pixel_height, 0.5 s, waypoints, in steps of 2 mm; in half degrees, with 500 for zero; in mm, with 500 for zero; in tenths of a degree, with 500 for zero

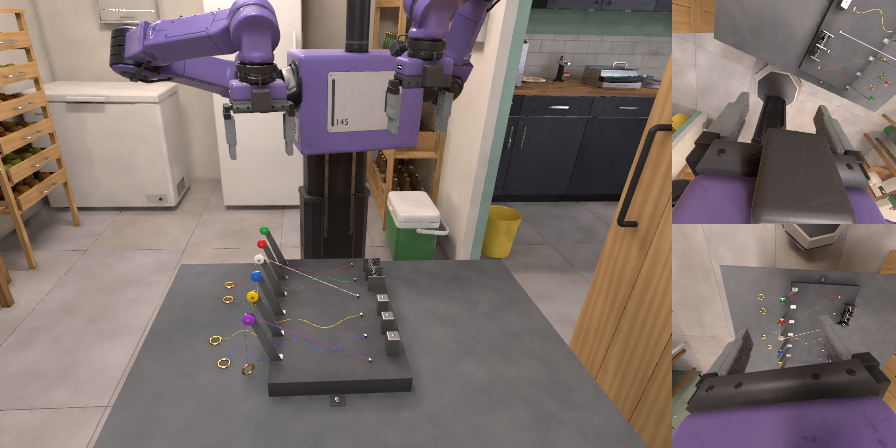R -134 237 776, 0 100 0, 96 0 30, 94. L 162 196 825, 0 100 0, -96 0 -29, 94. Base. Camera 1376, 1 45 89, 100 -2 0

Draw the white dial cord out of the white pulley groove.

R260148570500500500500 L416123590500500500500 B558502541
